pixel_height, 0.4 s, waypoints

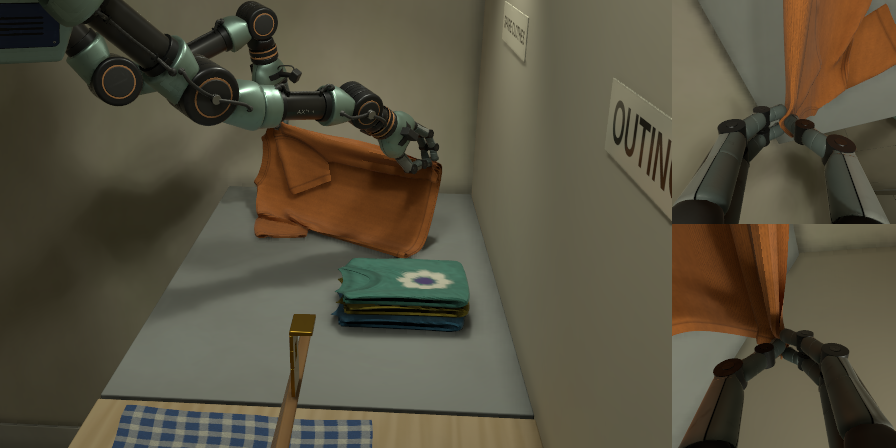R 190 444 1696, 62 55 56, 32 -83 47, 0, tips 0 -7 145, 12 4 146, -12 5 146. L -119 421 1911, 18 95 25, -54 31 -78, 0, tips 0 8 145, 12 -5 147, -12 -6 147. Base. Camera 628, 1 33 95, 100 -2 0

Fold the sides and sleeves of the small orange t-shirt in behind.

R427157185500500500500t500524485i500481490m500481489 L277120206500500500500t500475485i500520489m500521488 B500500500
